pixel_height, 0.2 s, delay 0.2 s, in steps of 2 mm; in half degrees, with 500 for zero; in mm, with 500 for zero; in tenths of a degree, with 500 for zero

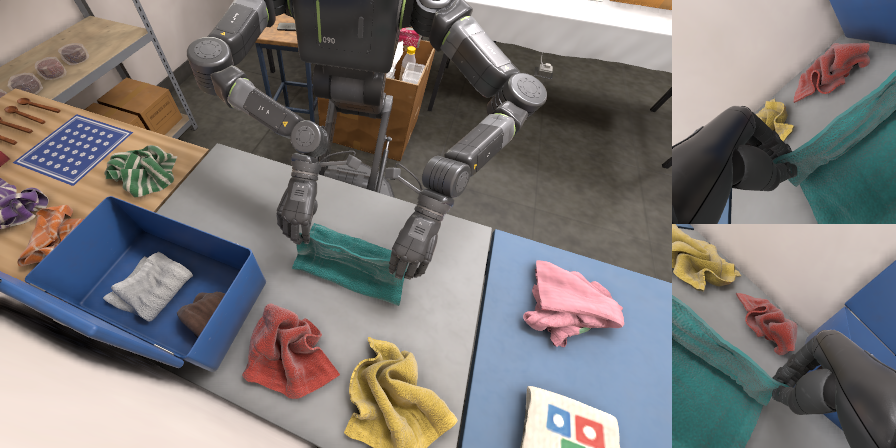R -76 635 377, -5 98 -22, -22 -22 -95, 0, tips 13 41 125, 21 52 126, 4 53 127, -13 48 121, -28 49 110. L 131 636 297, -11 98 -19, 47 22 85, 0, tips 15 -39 125, 20 -53 126, 3 -51 126, -12 -47 122, -27 -48 110. Base. Camera 1514, 0 84 54, 100 0 0

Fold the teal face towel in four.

R306234436496500501500t504520493i499486494m501493496r500500500l500500500 L396265436496500502500t503478492i499513495m501506496r500500500l500499500 B500500500
